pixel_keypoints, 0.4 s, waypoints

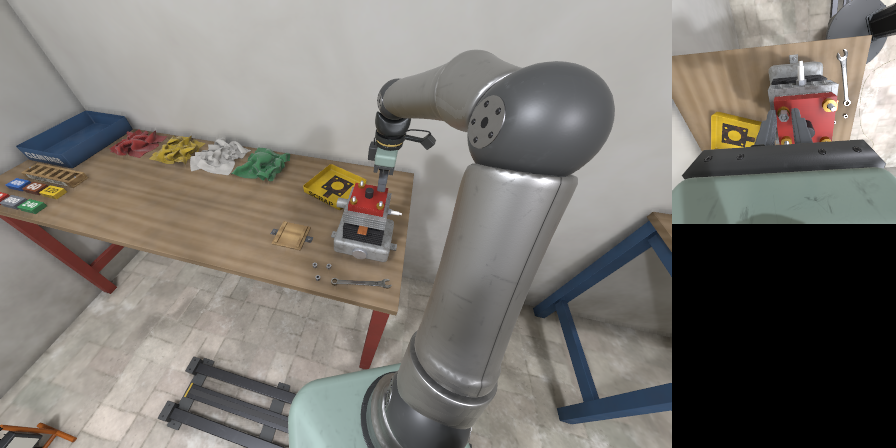R 126 -109 711, 0 67 75, -26 72 -64, 21. Head -10 48. Camera 680, 0 -66 -75

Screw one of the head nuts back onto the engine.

R552381501540434498550445504 E499500
